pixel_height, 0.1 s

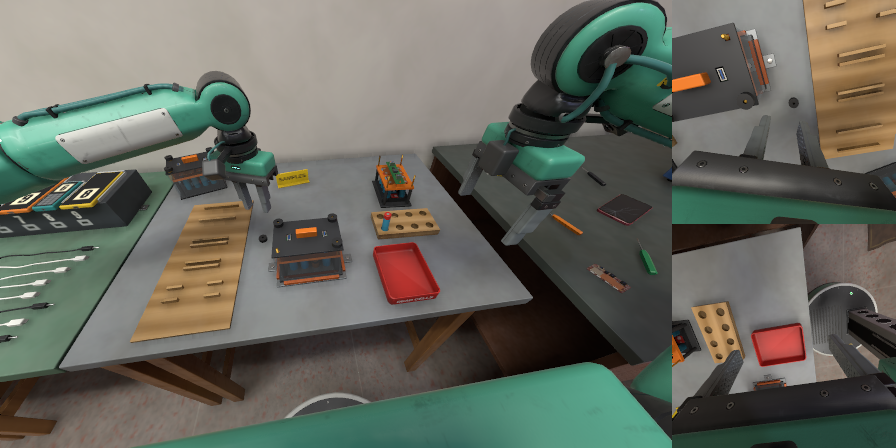R 247 242 275, 1 100 0, 14 -1 -99, 110. L -174 319 381, 0 100 1, -97 0 24, 34. Base. Head -8 45. Camera 457, 0 71 71, 100 0 0

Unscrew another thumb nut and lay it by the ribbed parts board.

R486209215 L267208142500541501500 B500500500 E501500
